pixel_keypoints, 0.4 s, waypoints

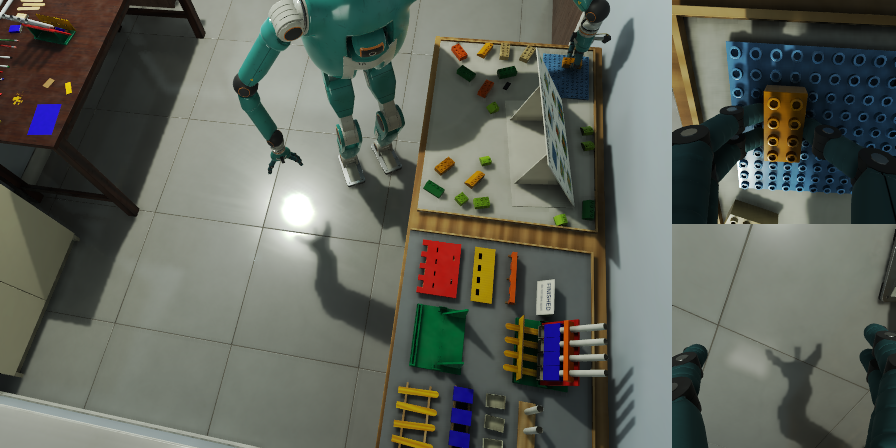R -233 -264 2304, 10 41 91, 94 -33 5, 126, tips 0 -75 146, 12 74 147, -12 74 147. L 852 -584 1801, 10 39 92, -19 91 -36, 25, tips 0 21 145, 12 -21 146, -12 -21 146. Base. Camera 2304, -10 -40 -91

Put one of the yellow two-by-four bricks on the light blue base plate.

R444392499434421500464406499i500500500m500500500 L746220499734261500734251498t500471486i500525490m500525490 B499500500
